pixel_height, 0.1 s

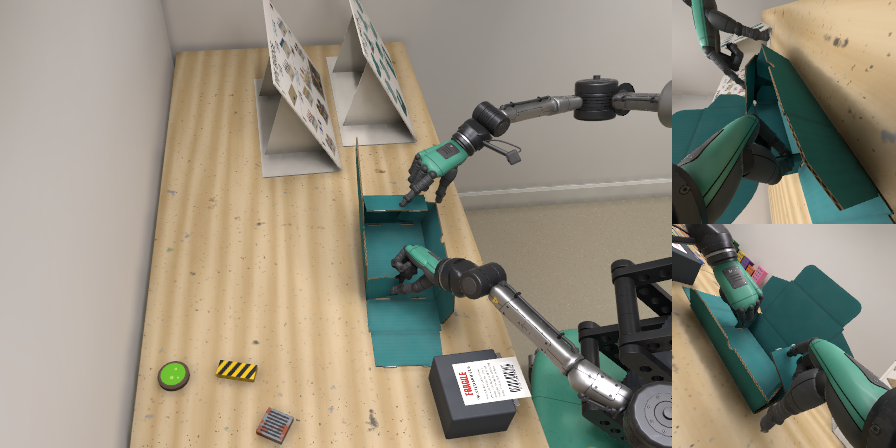R 201 917 932, -34 92 -19, -76 -39 -52, 70, tips 15 -10 123, 15 106 123, 6 43 75, -10 40 66, -21 39 60. L 134 962 739, -67 74 -1, 9 6 -99, 0, tips 16 -38 124, 17 -50 125, 6 -45 62, -10 -43 56, -22 -41 51. Base. Camera 1001, 1 73 68, 100 -2 0

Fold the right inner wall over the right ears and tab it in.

R424201083500517496499t500500501i500498501m500500500r500500500l500500500 L394285035500500499500t506482493i504519491m500500500r500500500l501501500 B500500500
